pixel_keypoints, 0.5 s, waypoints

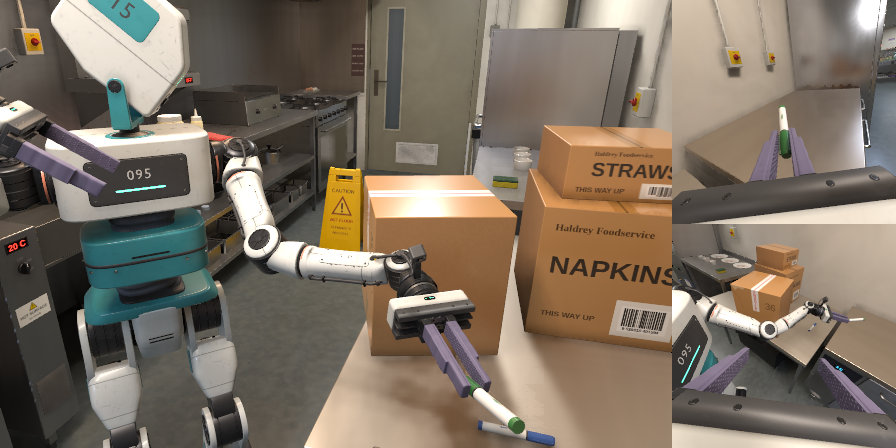R -385 -82 787, 78 48 41, 25 37 -90, 126. L 185 216 647, 24 51 -82, -97 9 -23, 19. Camera 695, 0 -93 -36

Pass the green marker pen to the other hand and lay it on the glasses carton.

R193370463280408420272424507 L547534445523624464539627442
